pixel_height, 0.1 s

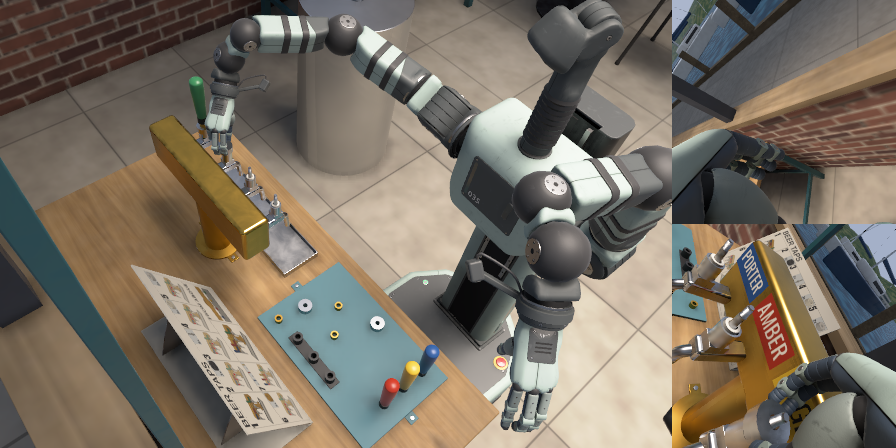R -198 973 911, -2 100 -8, -23 -8 -97, 29, tips 12 19 104, 20 60 105, 5 60 105, -8 36 47. L 270 695 246, -1 100 -1, 8 1 100, 81, tips 13 10 103, 18 -89 104, 3 -89 105, -11 -90 102. Base. Camera 1237, 5 81 58, 100 -7 0

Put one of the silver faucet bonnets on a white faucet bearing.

R225147255500500500485t500508498i499497500m500497499r500500500 L505384542 B500500500
